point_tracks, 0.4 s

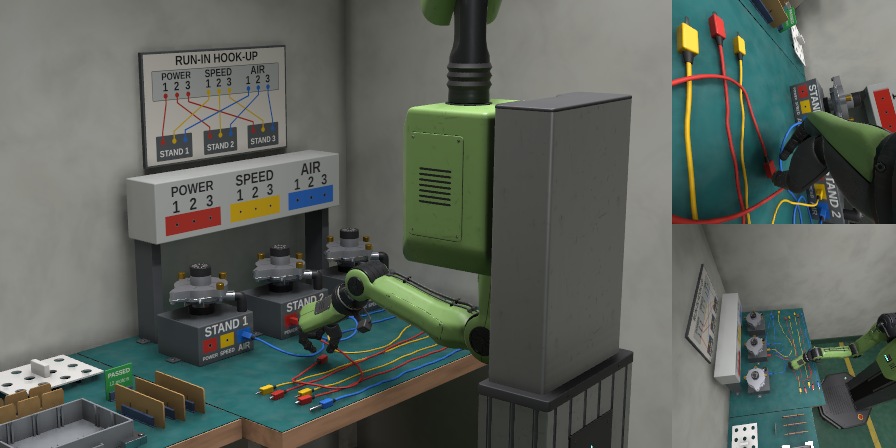R -30 250 2148, 7 69 72, -99 -2 12, 9, tips 15 30 124, 16 64 125, 7 44 74, -10 41 66. Base. Camera 733, -1 -98 -21
0: (314.9, 309.3, 2.062)
1: (327.2, 347.0, 2.147)
2: (313.0, 346.5, 2.150)
3: (0.015, 0.030, 0.124)
4: (0.016, 0.064, 0.125)
5: (0.007, 0.044, 0.074)
6: (-0.010, 0.041, 0.066)
base: (0.000, 0.000, 0.000)

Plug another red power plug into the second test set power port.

0: (314.4, 318.2, 2.071)
1: (327.1, 356.0, 2.155)
2: (313.1, 355.5, 2.158)
6: (-0.010, 0.041, 0.065)
